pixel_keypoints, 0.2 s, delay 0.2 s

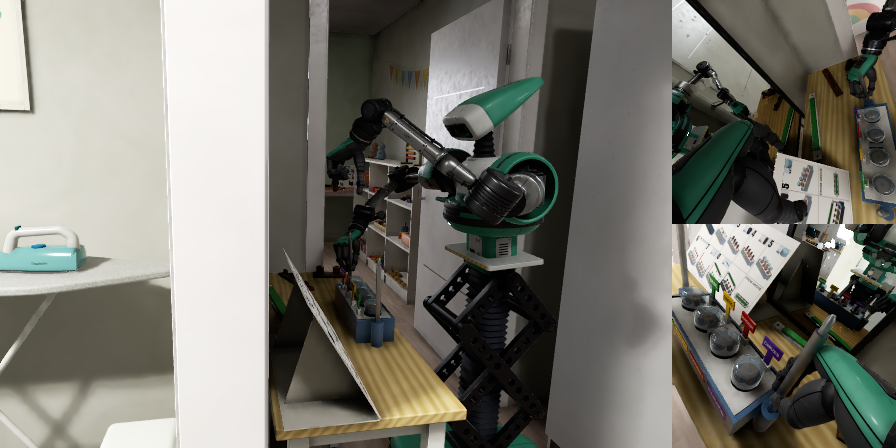R 49 149 1594, 8 99 -11, -76 -1 -65, 3, tips 17 39 123, 24 55 124, 6 57 125, -10 43 56, -22 42 51. L 29 -92 1209, -3 98 18, 69 15 -71, 48, tips 15 -4 124, 15 -90 125, 6 -44 74, -10 -41 66, -22 -40 60. Base. Camera 549, 3 -98 -18

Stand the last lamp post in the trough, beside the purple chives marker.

R510512501515564500512565504t501522490i497489495m500488494r500500499l500500500 L510375500518447503501444498t500500500i500500500m500500500r500500500l500500500 B500500500
